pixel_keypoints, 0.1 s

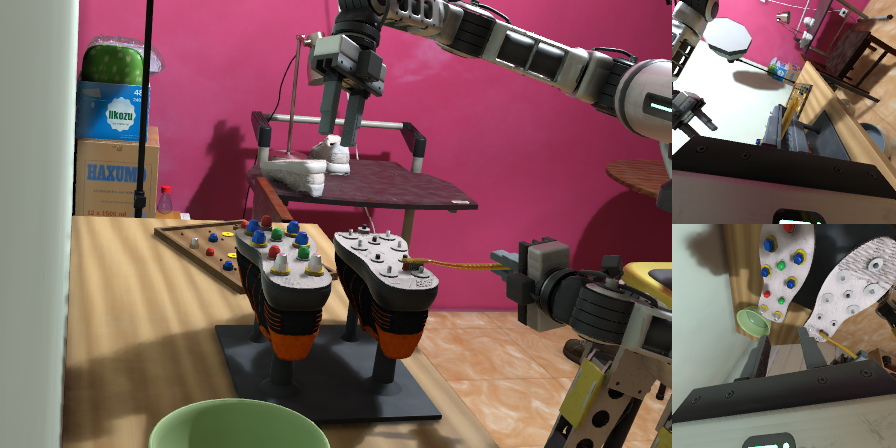R 3 -128 1183, -18 96 -19, 60 26 76, 40. L 231 54 1187, -40 -25 88, 5 95 29, 8. Base. Camera 1350, 12 -95 -28

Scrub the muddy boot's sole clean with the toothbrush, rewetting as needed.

R515243500488350500513373500 L693592496641563496642543498 B500500500
